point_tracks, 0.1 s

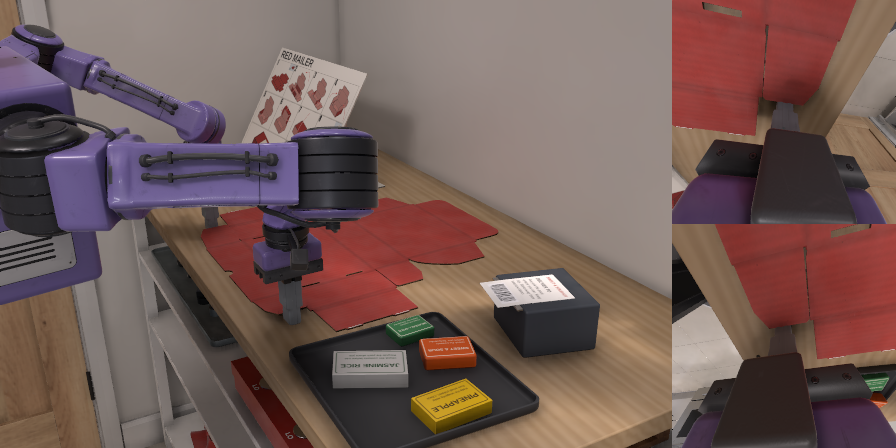R -69 141 1179, 4 93 37, 90 -20 39, 0. L -251 0 1526, 3 91 40, -90 20 -39, 0. Base. Camera 596, -3 -92 -39
0: (285.9, 242.5, 1.134)
1: (284.9, 314.7, 1.175)
2: (296.7, 311.5, 1.183)
10: (204.5, 167.0, 1.478)
11: (205.7, 224.2, 1.522)
12: (215.2, 222.2, 1.530)
base: (0.000, 0.000, 0.000)

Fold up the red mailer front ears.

0: (283.8, 234.0, 1.137)
1: (282.1, 305.8, 1.179)
2: (294.0, 302.8, 1.187)
10: (204.7, 167.7, 1.478)
11: (206.1, 225.1, 1.521)
12: (215.8, 223.0, 1.529)
